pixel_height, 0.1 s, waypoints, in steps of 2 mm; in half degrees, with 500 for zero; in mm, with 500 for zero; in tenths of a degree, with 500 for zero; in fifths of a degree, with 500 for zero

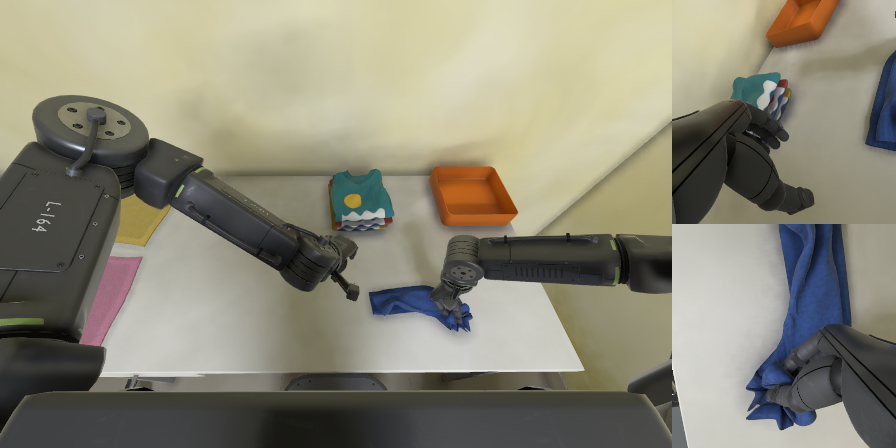R 282 614 164, 52 66 -55, -45 75 48, 1, tips 13 32 105, 17 45 106, 4 45 105, -11 39 102, -23 41 92. L 16 519 252, 0 100 0, -50 0 -87, 53, tips 13 -6 105, 18 -72 105, 3 -72 105, -11 -72 103, -23 -74 92. Base. Head 0 54. Camera 1423, 0 81 58, 100 0 0

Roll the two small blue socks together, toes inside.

R453316404491500492499t501516494i500492497m500496498r500501500l500500500 L342265452500498500501t500501500i500499500m500500500r501500500l500500500 B500500500 E501498
